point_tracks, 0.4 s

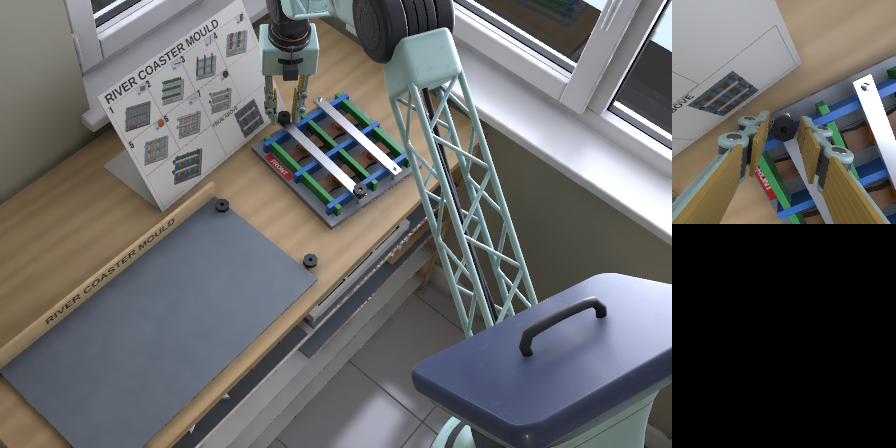R -120 -260 1854, -10 55 83, 99 -6 15, 38. Camera 2289, 9 -55 -83
0: (285.8, 75.6, 1.755)
1: (271.2, 112.3, 1.850)
2: (295.7, 111.4, 1.859)

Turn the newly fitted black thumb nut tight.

0: (285.4, 75.5, 1.755)
1: (274.5, 118.0, 1.841)
2: (292.3, 105.7, 1.868)
